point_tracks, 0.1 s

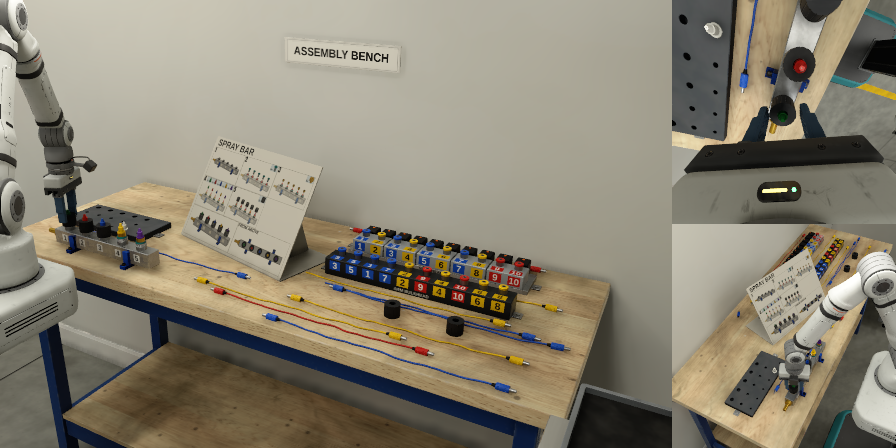R -724 -25 1765, -2 93 37, -12 36 -93, 44. Base. Camera 741, 1 -93 -38
0: (60.7, 171.2, 1.721)
1: (72.6, 209.8, 1.795)
2: (60.8, 218.1, 1.735)
base: (0.000, 0.000, 0.000)

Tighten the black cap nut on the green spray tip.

0: (60.4, 171.2, 1.721)
1: (65.7, 210.1, 1.792)
2: (67.9, 217.8, 1.738)
